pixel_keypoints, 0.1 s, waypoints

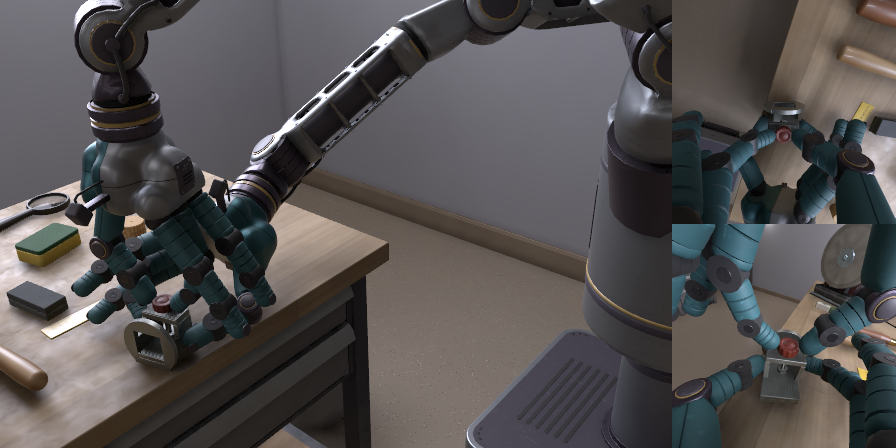R -236 143 998, -41 72 -57, -91 -31 26, 56, tips 0 -44 223, 37 124 232, 0 40 224, -37 124 232. L -239 92 969, 5 88 47, -92 -14 36, 26, tips 0 27 231, 37 -142 224, 0 -27 234, -37 -140 225. Camera 1423, -5 -88 -47

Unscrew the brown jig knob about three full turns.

R374556500350662501314640497t500508498i500501500m500485496r500501500 L311481502314599492337597511t500494498i500500500m500510497r500504503
